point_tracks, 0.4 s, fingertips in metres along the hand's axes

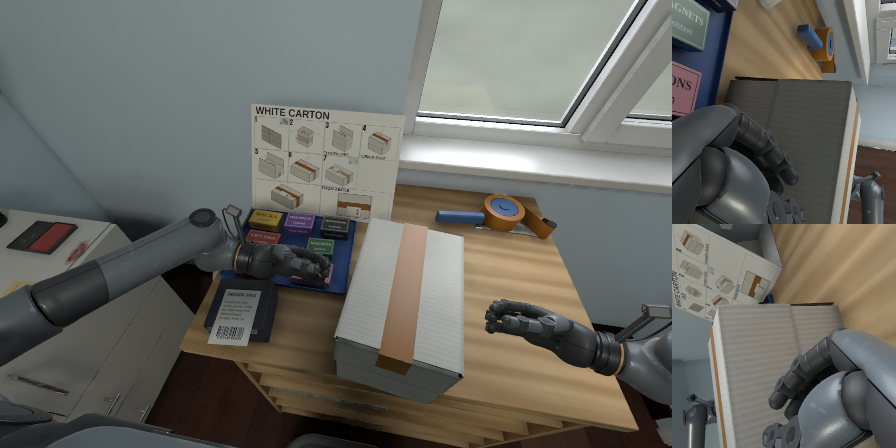R 282 156 475, -96 -18 -22, -20 -11 97, 13, tips 17 32 124, 25 61 125, 6 61 124, -14 62 121. L -34 84 539, 79 21 -57, -57 -8 -82, 13, tips 17 -32 124, 25 -62 124, 6 -62 125, -14 -62 121. Base. Camera 620, 0 -67 -74
0: (558.5, 322.8, 0.501)
1: (510.2, 320.0, 0.459)
2: (495.0, 311.5, 0.491)
3 thumb: (0.017, 0.032, 0.124)
4 index: (0.025, 0.061, 0.125)
5 middle: (0.006, 0.061, 0.124)
6 ring: (-0.014, 0.062, 0.121)
10: (275.2, 250.2, 0.607)
11: (311.9, 267.2, 0.525)
12: (322.5, 266.4, 0.552)
13 thumb: (0.017, -0.032, 0.124)
14 index: (0.025, -0.062, 0.124)
15 middle: (0.006, -0.062, 0.125)
16 ring: (-0.014, -0.062, 0.121)
base: (0.000, 0.000, 0.000)

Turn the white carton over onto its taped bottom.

0: (546.1, 335.5, 0.507)
1: (496.0, 313.7, 0.478)
2: (482.0, 315.3, 0.507)
3 thumb: (0.016, 0.032, 0.123)
4 index: (0.025, 0.061, 0.124)
5 middle: (0.006, 0.062, 0.124)
10: (277.9, 264.1, 0.609)
11: (322.0, 267.6, 0.539)
12: (329.0, 274.5, 0.563)
14 index: (0.024, -0.062, 0.124)
